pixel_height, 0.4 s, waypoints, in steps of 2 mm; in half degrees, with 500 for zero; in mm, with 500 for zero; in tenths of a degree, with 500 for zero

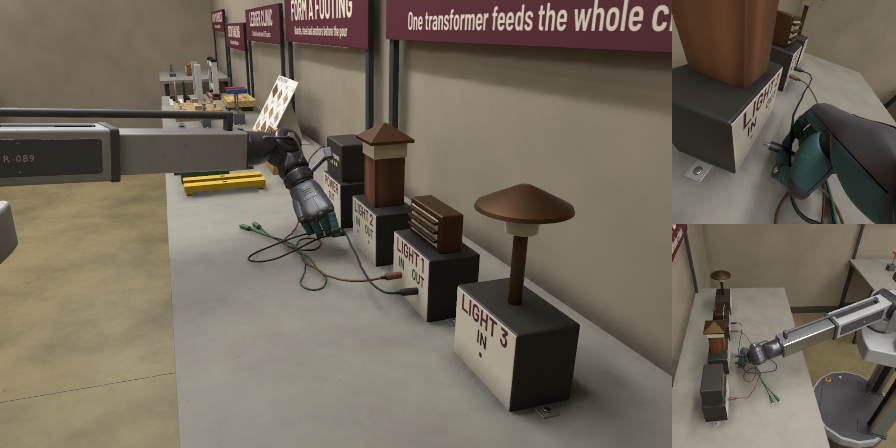R -7 429 1149, 37 93 8, 24 -1 -97, 0, tips 17 36 105, 19 57 104, 7 33 70, -8 28 64, -17 31 56. Base. Camera 1309, -1 33 95, 100 2 0

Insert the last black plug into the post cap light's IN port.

R342237440t501509495i501492496m500500500r500500499l501500500 B500500500
